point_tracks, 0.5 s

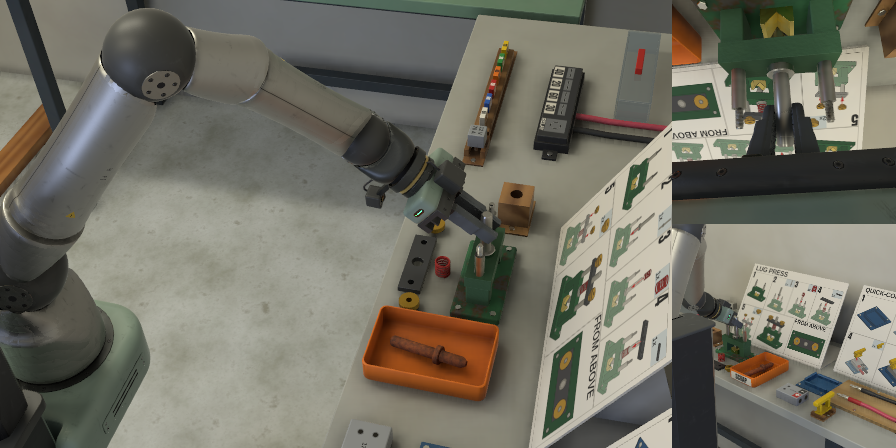R 213 6 1413, 80 55 22, 29 -69 66, 15. Base. Camera 1132, -8 -71 -70
0: (420.1, 178.7, 1.387)
1: (485.1, 235.8, 1.402)
2: (490.0, 218.4, 1.425)
base: (0.000, 0.000, 0.000)

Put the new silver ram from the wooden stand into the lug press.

0: (420.4, 178.9, 1.387)
1: (484.0, 240.1, 1.397)
2: (491.0, 215.3, 1.431)
